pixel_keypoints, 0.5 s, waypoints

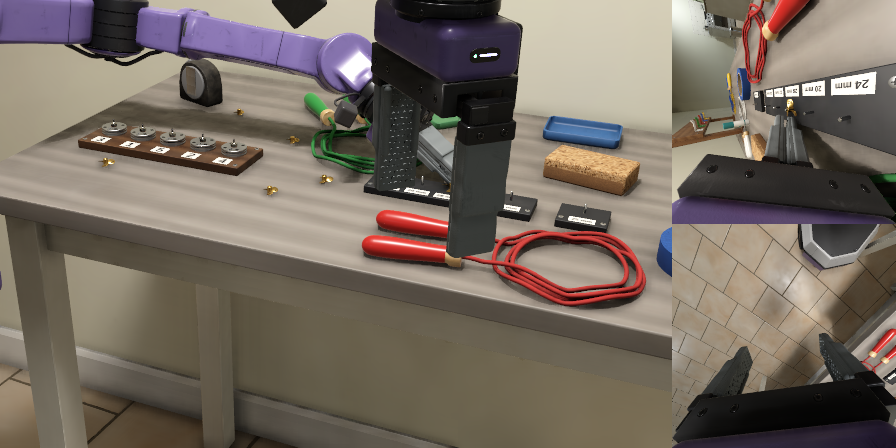R 61 -15 576, -2 90 44, -38 -41 83, 94. L 151 -69 1146, 67 69 -27, -34 60 72, 4. Base. Camera 1262, 2 -90 -44

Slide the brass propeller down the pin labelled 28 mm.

R607184501 L555285495609399505629352483 B500500500
